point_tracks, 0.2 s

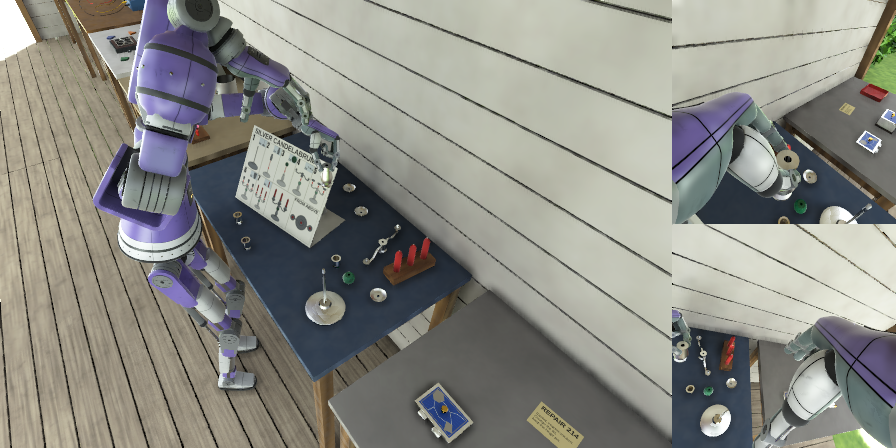R -121 -214 778, 1 72 70, 100 -6 5, 96, tips 15 -12 123, 21 106 124, 4 106 125, -13 107 122. L -24 -160 1111, 6 100 7, -100 6 -6, 8, tips 16 -29 124, 17 -59 126, 6 -45 63, -10 -43 56. Base. Camera 1035, -1 -72 -70
0: (265.4, 51.8, 0.694)
1: (243.6, 115.5, 0.775)
2: (302.9, 112.6, 0.781)
3: (0.015, -0.012, 0.123)
4: (0.021, 0.106, 0.124)
5: (0.004, 0.106, 0.125)
6: (-0.013, 0.107, 0.122)
10: (324.0, 122.5, 1.102)
11: (321.5, 166.1, 1.110)
12: (331.5, 165.6, 1.112)
13: (0.016, -0.029, 0.124)
14: (0.017, -0.059, 0.126)
15: (0.006, -0.045, 0.063)
16: (-0.010, -0.043, 0.056)
base: (0.000, 0.000, 0.000)

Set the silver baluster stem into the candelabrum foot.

0: (265.0, 51.6, 0.694)
1: (243.4, 115.3, 0.774)
2: (302.7, 112.4, 0.780)
10: (322.0, 135.0, 1.067)
11: (322.0, 179.9, 1.075)
12: (329.3, 179.3, 1.076)
13: (0.018, -0.043, 0.120)
14: (0.018, -0.045, 0.121)
15: (0.006, -0.045, 0.062)
